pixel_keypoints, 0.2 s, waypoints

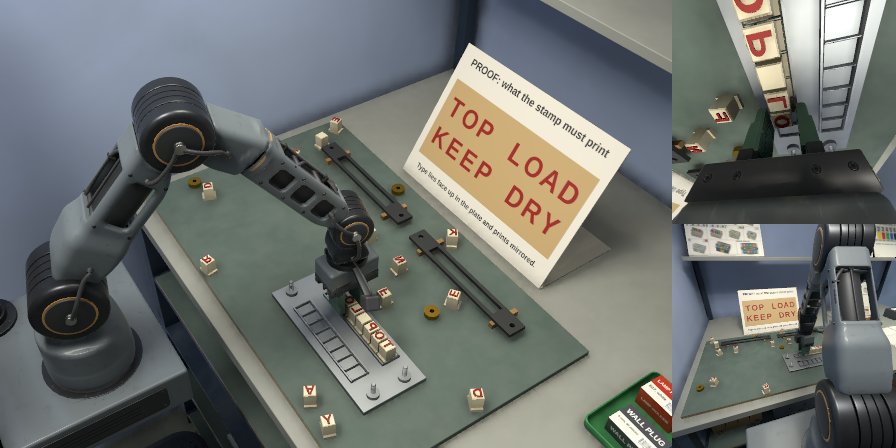R 19 130 1348, 0 73 68, -84 37 -39, 30. Base. Camera 1070, 0 -73 -69

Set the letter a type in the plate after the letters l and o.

R510534497 B500500500
